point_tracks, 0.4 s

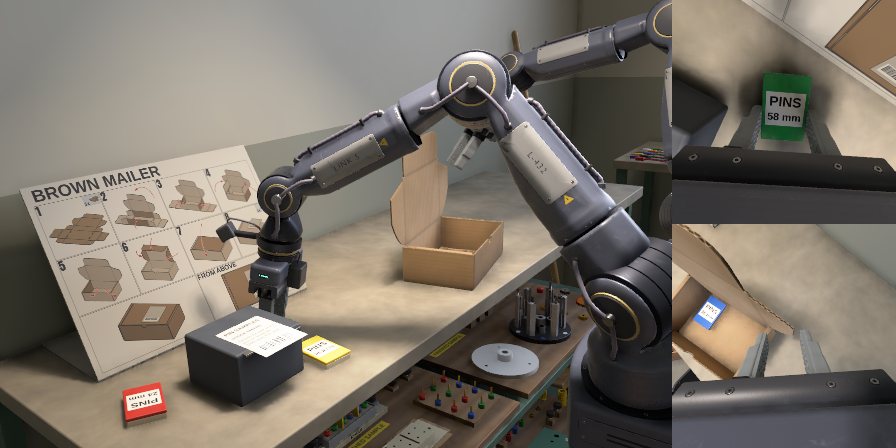R 262 -136 1349, -53 83 14, -17 -27 95, 36. L -104 161 1006, -11 94 33, 28 -29 92, 49. Base. Camera 1297, -5 -96 -28
0: (487.3, 112.8, 1.331)
1: (460.4, 162.5, 1.322)
2: (451.3, 157.9, 1.375)
10: (277.0, 254.1, 0.967)
11: (278.5, 313.3, 1.038)
12: (262.7, 331.8, 0.974)
base: (0.000, 0.000, 0.000)

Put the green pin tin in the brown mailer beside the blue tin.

0: (487.3, 112.7, 1.331)
1: (460.5, 162.5, 1.322)
2: (451.3, 157.9, 1.375)
10: (313.1, 225.9, 0.968)
11: (312.1, 287.6, 1.036)
12: (298.8, 302.9, 0.979)
